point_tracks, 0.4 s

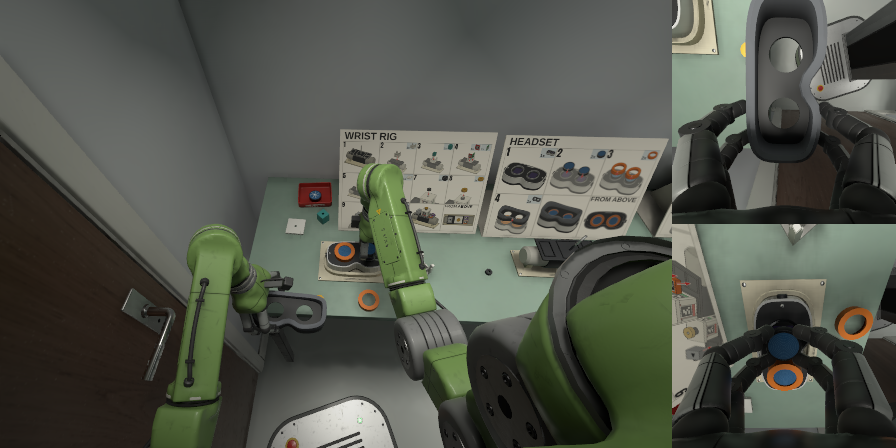R 89 65 826, 0 58 81, -3 81 -58, 20, tips 19 -18 146, 18 18 146, -18 17 145, -18 -18 146. L -147 190 689, 17 58 80, -4 81 -58, 75, tips 19 45 146, 18 -46 146, -18 -42 146, -18 41 146. Base. Head -17 54. Camera 790, 0 -58 -81
0: (372.7, 220.9, 0.728)
1: (367.9, 240.9, 0.837)
2: (368.4, 253.6, 0.814)
3: (0.019, -0.018, 0.146)
4: (0.018, 0.018, 0.146)
5: (-0.018, 0.017, 0.145)
6: (-0.018, -0.018, 0.146)
10: (247.7, 285.5, 0.593)
11: (265.5, 329.1, 0.662)
12: (272.5, 287.9, 0.717)
13: (0.019, 0.045, 0.146)
14: (0.018, -0.046, 0.146)
15: (-0.018, -0.042, 0.146)
16: (-0.018, 0.041, 0.146)
base: (0.000, 0.000, 0.000)
head: (-0.301, 0.948)

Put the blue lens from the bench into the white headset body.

0: (372.2, 224.0, 0.738)
1: (367.6, 245.7, 0.843)
2: (367.9, 253.5, 0.829)
3: (0.019, -0.008, 0.142)
4: (0.018, 0.003, 0.140)
5: (-0.018, 0.003, 0.140)
6: (-0.018, -0.001, 0.139)
10: (247.6, 285.4, 0.593)
11: (266.2, 325.6, 0.666)
12: (272.0, 290.9, 0.712)
13: (0.018, 0.012, 0.139)
14: (0.021, 0.005, 0.130)
15: (-0.015, 0.007, 0.128)
16: (-0.015, -0.010, 0.128)
